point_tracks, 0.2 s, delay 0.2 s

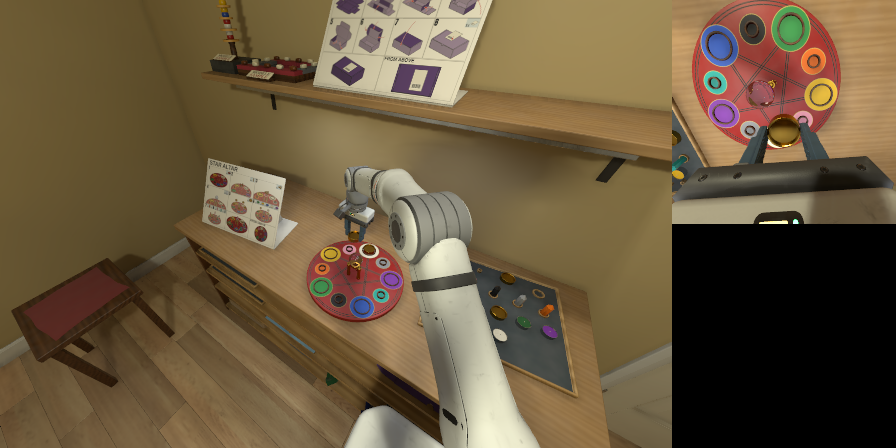R 66 37 841, 0 76 65, -81 -38 44, 45. Base. Camera 743, 0 -76 -65
0: (355.4, 206.2, 0.763)
1: (361.6, 237.2, 0.827)
2: (345.9, 229.9, 0.856)
base: (0.000, 0.000, 0.000)

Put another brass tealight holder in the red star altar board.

0: (333.2, 214.8, 0.827)
1: (339.4, 242.2, 0.894)
2: (327.2, 236.5, 0.917)
